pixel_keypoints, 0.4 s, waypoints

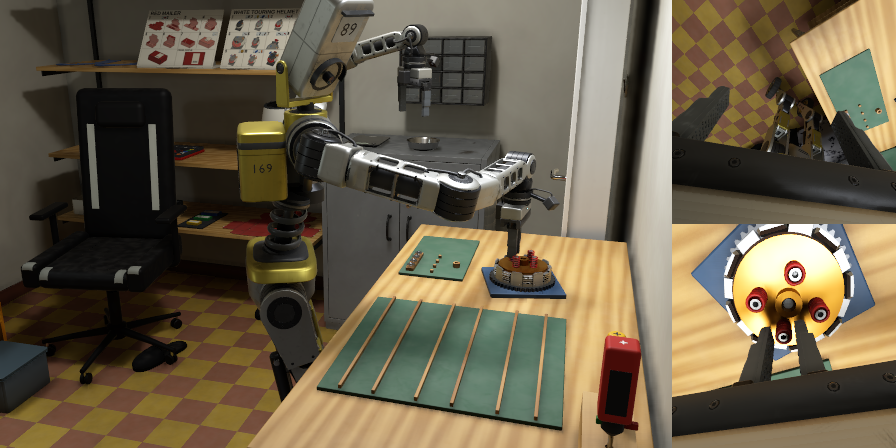R 423 63 1642, 1 95 31, -45 28 -85, 24. L 226 -333 2003, 1 95 30, 46 26 -85, 110. Base. Camera 640, -1 -95 -30

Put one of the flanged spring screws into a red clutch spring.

R669449504668517504665525503 L577266500 B500500500
